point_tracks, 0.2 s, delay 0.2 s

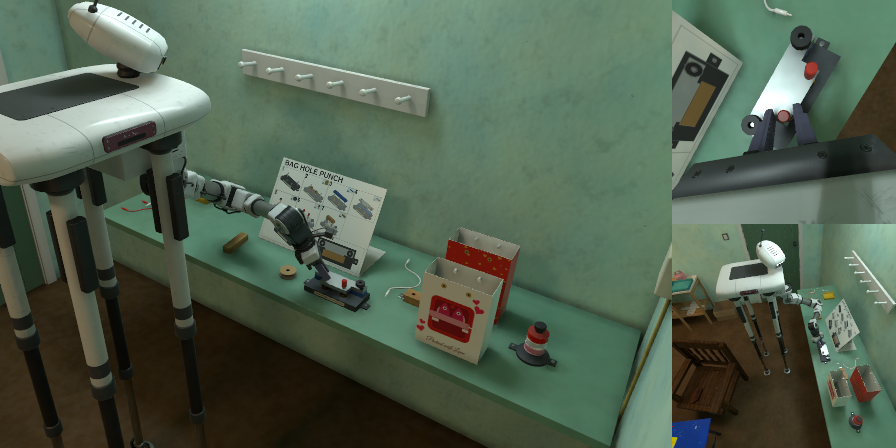R -33 151 1745, 46 73 51, 15 50 -85, 26. Base. Camera 1834, 4 -87 -50
0: (305.6, 244.6, 1.683)
1: (323.4, 268.0, 1.764)
2: (325.4, 276.6, 1.725)
base: (0.000, 0.000, 0.000)

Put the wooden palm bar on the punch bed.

0: (302.5, 232.7, 1.677)
1: (319.2, 257.0, 1.760)
2: (321.9, 265.2, 1.722)
